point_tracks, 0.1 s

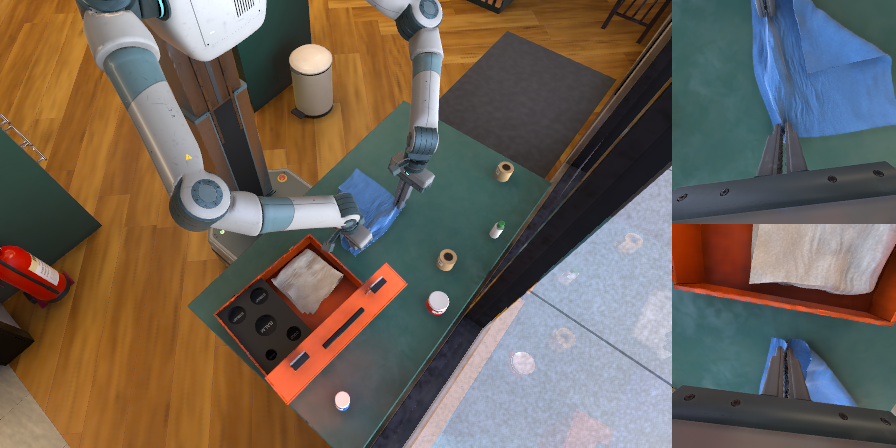R 56 61 1216, 15 36 92, -71 -61 35, 4. L 199 -65 1285, -12 61 79, -71 -61 36, 5. Base. Camera 1103, -1 -49 -87
0: (349.1, 229.3, 1.105)
1: (356.6, 245.7, 1.211)
2: (350.9, 240.7, 1.220)
10: (407.9, 176.0, 1.191)
11: (394.8, 200.0, 1.290)
12: (401.0, 204.7, 1.281)
base: (0.000, 0.000, 0.000)

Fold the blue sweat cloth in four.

0: (348.7, 230.2, 1.108)
1: (356.4, 246.6, 1.214)
2: (350.3, 241.4, 1.223)
10: (407.6, 176.4, 1.194)
11: (394.6, 200.4, 1.293)
12: (400.5, 204.9, 1.284)
